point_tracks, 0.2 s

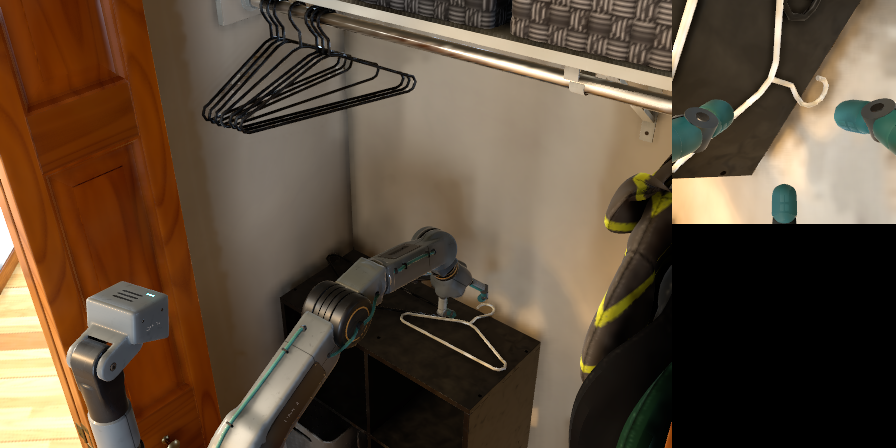R 298 175 1796, 37 50 79, 58 -78 22, 71, tips 0 -44 147, 38 22 146, -37 22 146. Camera 2158, -5 -84 -54
0: (448.2, 274.6, 1.701)
1: (450.5, 312.7, 1.786)
2: (471.4, 281.7, 1.806)
3: (0.000, -0.044, 0.147)
4: (0.038, 0.022, 0.146)
5: (-0.037, 0.022, 0.146)

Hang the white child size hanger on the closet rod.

0: (451.0, 287.8, 1.740)
1: (452.8, 324.9, 1.823)
2: (473.0, 294.3, 1.845)
5: (-0.038, 0.022, 0.146)
